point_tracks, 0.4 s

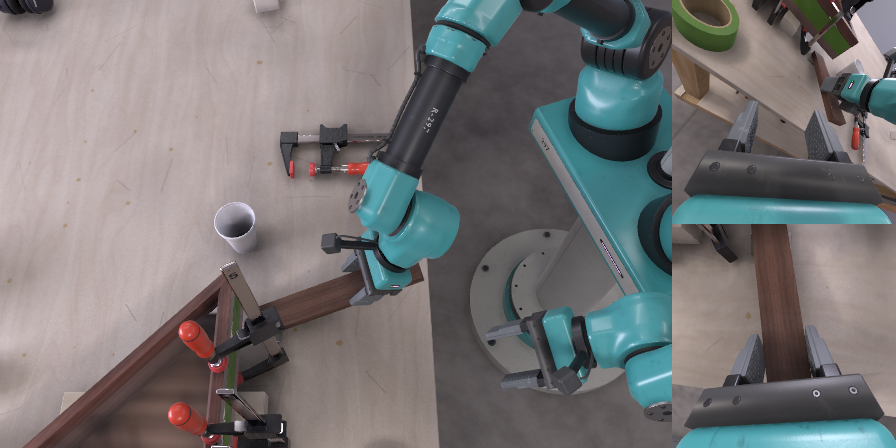R 37 97 1007, -46 51 72, -23 -86 46, 50. L 239 188 870, -84 27 47, -29 -96 5, 59. Camera 1923, -6 -46 -89
0: (396.8, 246.5, 0.921)
1: (362.9, 301.3, 0.991)
2: (352.4, 263.1, 1.023)
10: (591.2, 339.8, 0.813)
11: (495.3, 328.4, 0.872)
12: (512.0, 382.5, 0.868)

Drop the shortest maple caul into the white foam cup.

0: (425.2, 236.0, 0.926)
1: (388.3, 287.5, 1.000)
2: (379.5, 255.1, 1.028)
10: (591.2, 339.7, 0.813)
11: (495.3, 328.4, 0.872)
12: (512.0, 382.4, 0.868)
